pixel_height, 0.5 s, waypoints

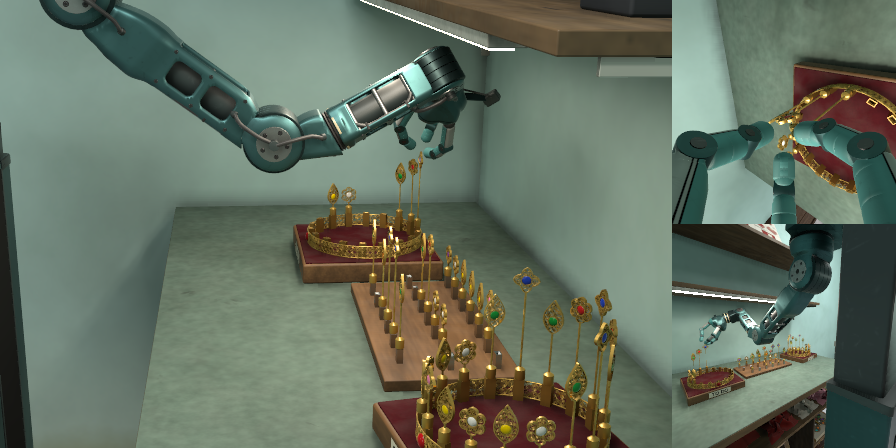R 154 321 1604, -13 78 61, -43 51 -75, 21, tips 0 -18 152, 16 9 152, -16 9 152. Base. Camera 534, 0 28 96, 100 -1 0

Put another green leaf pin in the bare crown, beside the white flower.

R418138232500523498499t500500500i500500500m501500500 B500500500
